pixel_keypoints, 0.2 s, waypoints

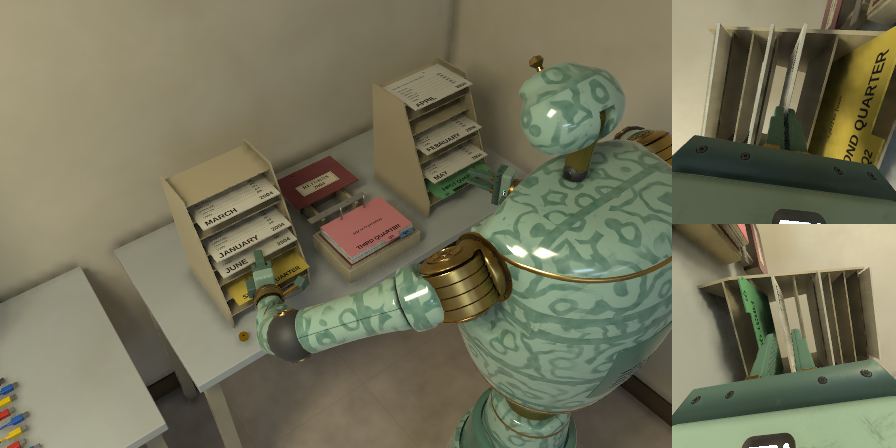R 390 -137 1752, -83 -34 45, -7 -73 -68, 22. L -191 82 1516, -26 -66 71, 7 72 69, 3. Base. Camera 2041, -6 -73 -69

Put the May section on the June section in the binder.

R674447500 L439613481430561480429555483 B500500500
